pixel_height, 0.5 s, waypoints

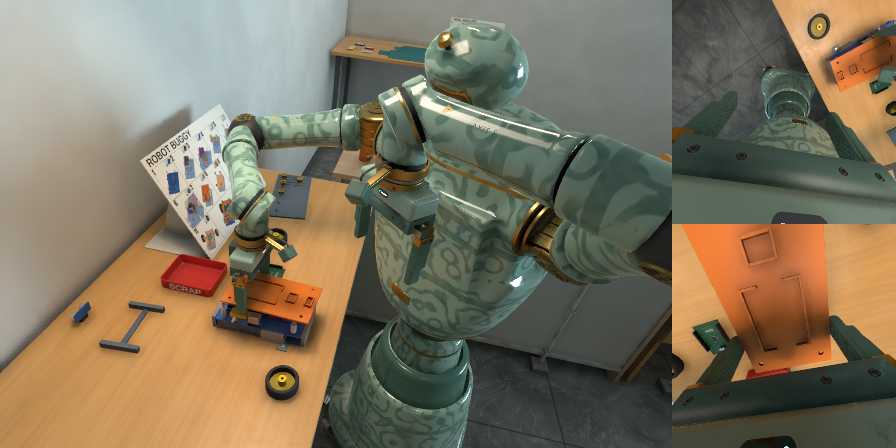R -122 632 643, -1 100 0, -26 -1 -97, 105. L 106 378 478, 0 100 0, -55 0 84, 110. Base. Camera 728, 5 57 82, 100 -9 0

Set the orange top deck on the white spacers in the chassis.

R254288091500495500490 L384250350 B500500500
